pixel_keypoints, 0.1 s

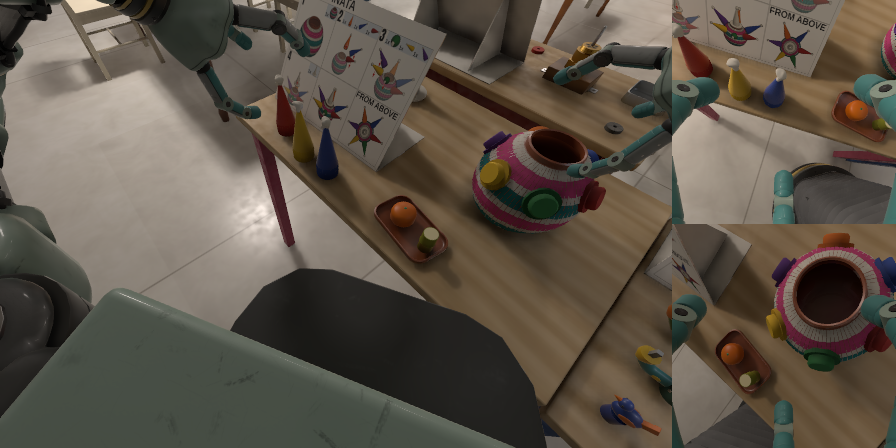R 341 -137 372, -10 -4 99, 66 75 10, 123, tips 0 -70 147, 60 35 147, -60 35 147. L -103 -222 404, 47 -2 88, 87 -15 -47, 107, tips 0 64 147, 52 -30 147, -52 -30 147. Base. Head 20 56. Camera 511, 0 -56 -83

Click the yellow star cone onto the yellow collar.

R870229554746254576775405497t500500500i500500500m500500500 L355190633449224631403313569t500493500i496502500m504502500 B500500500
